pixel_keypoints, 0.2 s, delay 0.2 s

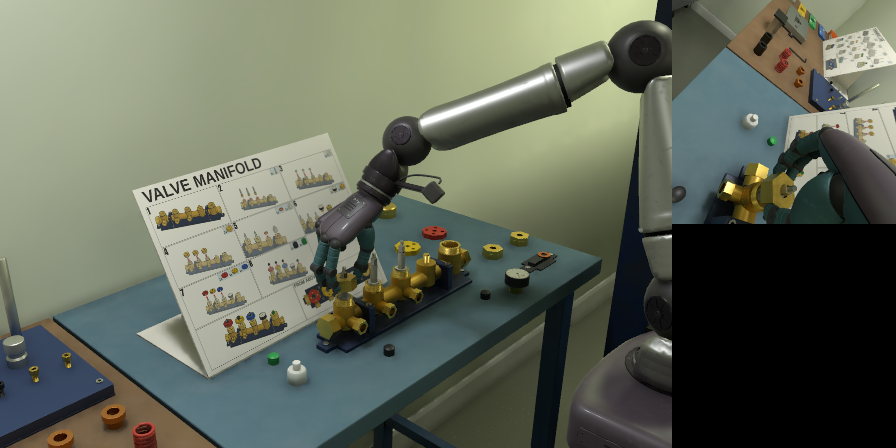R 13 87 1149, -5 88 47, -82 23 -52, 29, tips 16 25 124, 24 67 125, 7 69 125, -10 42 56, -22 42 51. Base. Camera 632, -1 -92 -38

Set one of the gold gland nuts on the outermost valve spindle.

R512490504516585501498595507t503532488i498486496m499483494r500500500l500500500
